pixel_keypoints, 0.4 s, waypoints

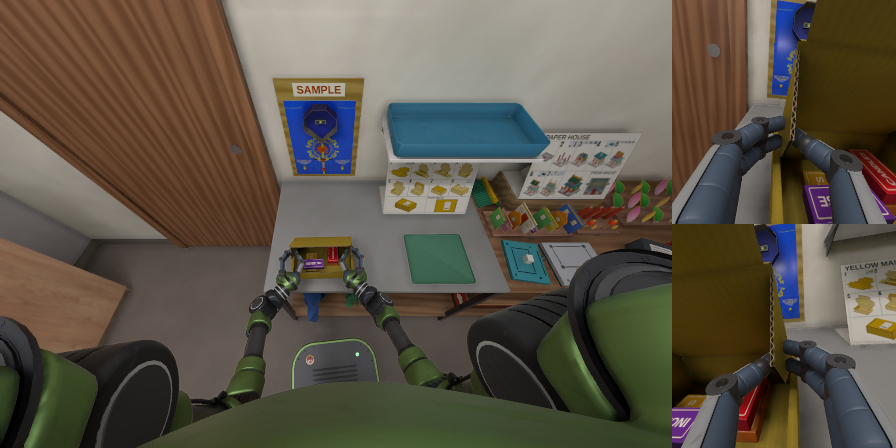R 59 110 912, -12 -84 54, 99 -10 7, 0, tips 0 -9 145, 12 6 145, -12 7 146. L -175 116 908, 5 -84 53, 100 4 -3, 0, tips 0 9 144, 12 -6 145, -12 -7 145. Base. Head -6 57. Camera 1725, 0 -54 -84

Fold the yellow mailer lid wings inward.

R518583505511541505516540505t500500500i500499500m500500500 L451585504459543504454543504t500491496i500510496m500504498 B500500500 E501500
